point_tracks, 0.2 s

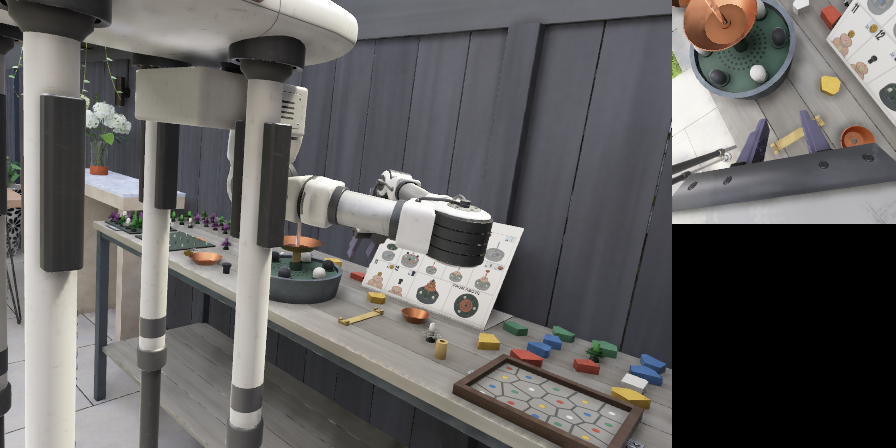R 64 73 1214, -32 72 62, 89 1 45, 44. Base. Camera 446, 11 -98 -17
0: (377.4, 217.4, 1.140)
1: (348.9, 251.4, 1.200)
2: (370.4, 251.1, 1.229)
base: (0.000, 0.000, 0.000)

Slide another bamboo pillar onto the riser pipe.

0: (393.3, 224.2, 1.100)
1: (364.6, 259.1, 1.164)
2: (387.3, 259.0, 1.188)
